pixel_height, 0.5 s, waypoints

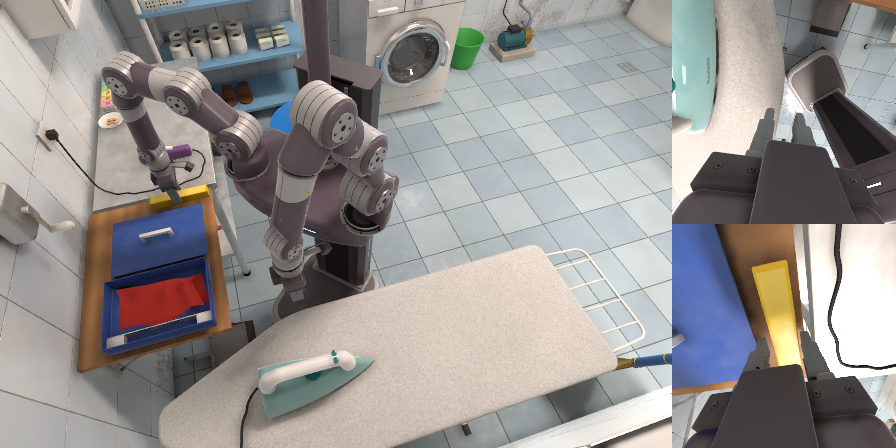R -588 1081 879, -1 100 0, -29 0 96, 46. L -121 897 421, 0 100 0, -29 1 96, 28. Base. Camera 1118, -2 82 57, 100 2 0

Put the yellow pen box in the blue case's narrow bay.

R181189052500499500502 L294289221 B500500500
